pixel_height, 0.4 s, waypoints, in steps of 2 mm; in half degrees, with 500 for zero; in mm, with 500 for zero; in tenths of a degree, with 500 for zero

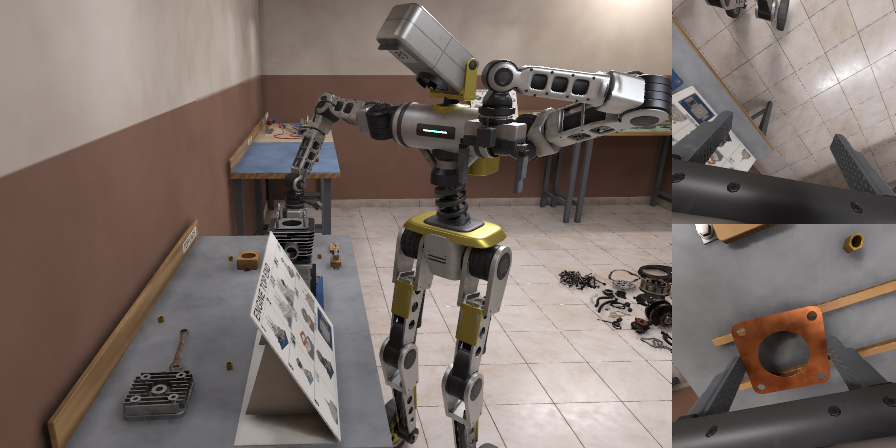R -141 634 1731, 0 100 0, -5 0 -100, 92. L 316 249 1023, 0 100 0, 74 0 -68, 110. Base. Camera 1431, 0 32 95, 100 0 0

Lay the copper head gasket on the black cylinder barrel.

R281215458500498504490 L489181591 B500500500
